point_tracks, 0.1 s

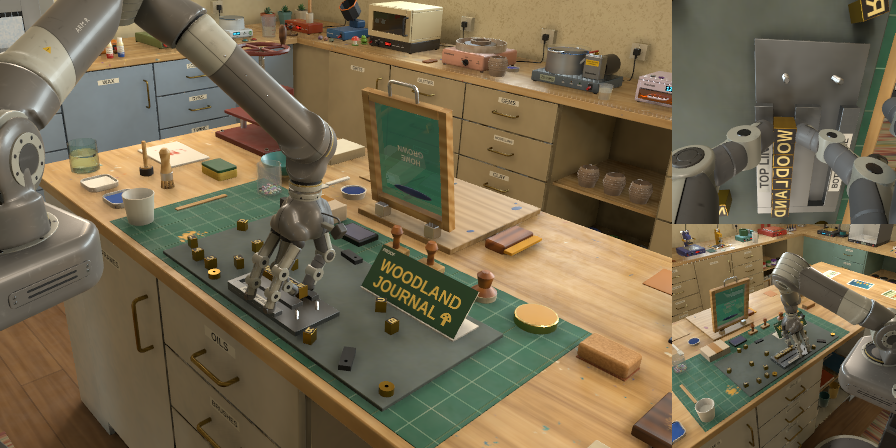R -66 110 1270, -6 92 39, -75 21 -63, 15, tips 0 -20 175, 30 95 176, 0 19 177, -30 94 176. Base. Camera 693, 2 -91 -42
0: (302.8, 222.9, 1.223)
1: (307.3, 279.0, 1.281)
2: (292.8, 283.9, 1.259)
3: (0.000, -0.020, 0.175)
4: (0.030, 0.095, 0.176)
5: (0.000, 0.019, 0.177)
6: (-0.030, 0.094, 0.176)
base: (0.000, 0.000, 0.000)

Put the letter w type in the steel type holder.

0: (302.3, 224.1, 1.226)
1: (303.8, 281.0, 1.279)
2: (295.4, 283.9, 1.267)
3: (0.000, -0.007, 0.170)
5: (0.000, -0.001, 0.169)
